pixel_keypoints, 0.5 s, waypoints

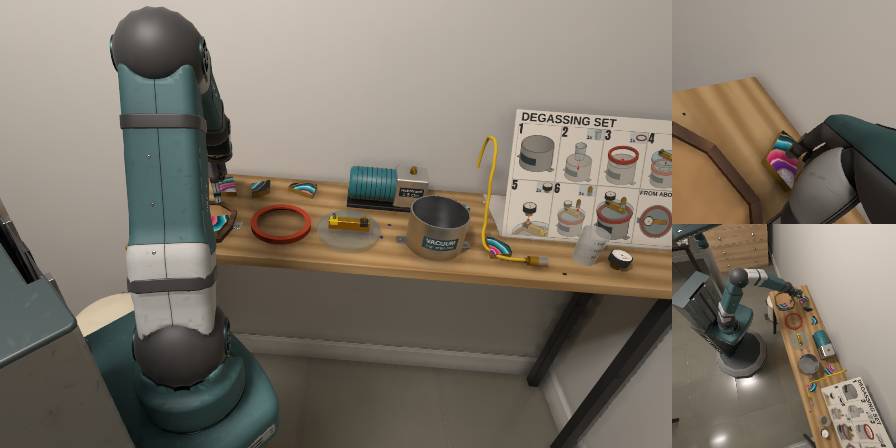R -287 -88 1037, -3 81 58, -17 -58 80, 64, tips 15 -7 124, 15 101 125, 6 44 74. Camera 610, 6 -80 -59

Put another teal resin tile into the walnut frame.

R383358560387433562389412553t500500500i500500500m500500500
